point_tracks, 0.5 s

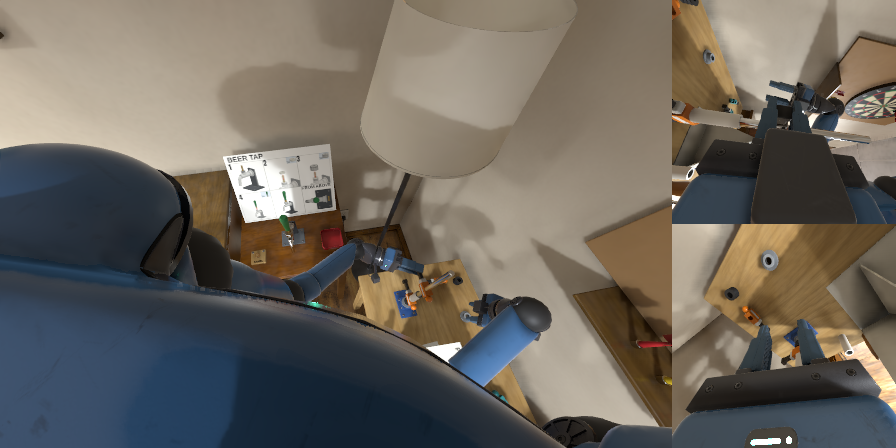R 445 286 724, 0 36 93, -41 85 -32, 38. L 282 156 766, 94 30 -17, 0 -49 -87, 21. Base. Camera 996, 0 -49 -87
0: (497.8, 312.0, 0.612)
1: (474.4, 302.9, 0.734)
2: (470.6, 320.3, 0.715)
10: (383.2, 257.2, 0.787)
11: (419.4, 266.7, 0.748)
12: (415.6, 270.4, 0.784)
base: (0.000, 0.000, 0.000)

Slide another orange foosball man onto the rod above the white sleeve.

0: (497.9, 312.0, 0.612)
1: (474.5, 302.8, 0.734)
2: (470.7, 320.3, 0.715)
10: (380.4, 262.3, 0.832)
11: (415.2, 270.8, 0.787)
12: (410.2, 275.5, 0.837)
